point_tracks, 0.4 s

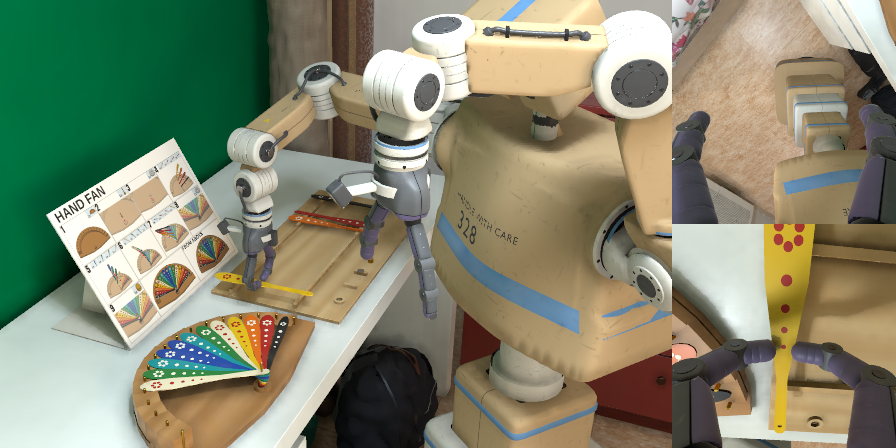R -157 127 1735, 0 89 46, 36 -43 83, 11, tips 0 -14 130, 0 13 130. L 72 62 991, 0 89 46, -44 -41 80, 126, tips 0 75 146, 0 -74 147. Base. Camera 1678, 0 -89 -46
0: (257.1, 233.2, 1.680)
1: (256.4, 287.9, 1.722)
2: (262.8, 280.6, 1.748)
3: (0.000, -0.014, 0.130)
4: (0.000, 0.013, 0.130)
10: (398.9, 183.4, 0.936)
11: (366.7, 248.7, 1.049)
12: (428.7, 305.3, 0.933)
13: (0.000, 0.075, 0.146)
14: (0.000, -0.074, 0.147)
base: (0.000, 0.000, 0.000)

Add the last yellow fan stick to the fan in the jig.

0: (239.4, 240.6, 1.580)
1: (241.4, 297.2, 1.626)
2: (243.8, 291.9, 1.644)
3: (0.000, -0.013, 0.128)
4: (0.000, 0.010, 0.128)
10: (398.6, 183.8, 0.936)
11: (366.5, 249.1, 1.049)
12: (428.4, 305.8, 0.932)
